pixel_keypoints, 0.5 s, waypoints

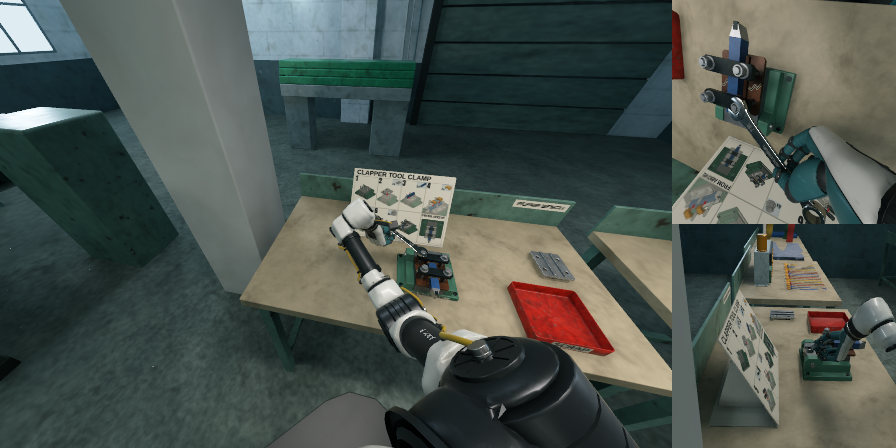R 206 21 823, 66 -25 70, -2 93 35, 0, tips 21 44 121, 23 61 124, 4 54 121, -10 40 66, -21 39 59. Base. Camera 1568, 0 -76 -65

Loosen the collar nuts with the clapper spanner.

R543544429550515458550523459t500525486i499486495m500492495l500500500 B500500500
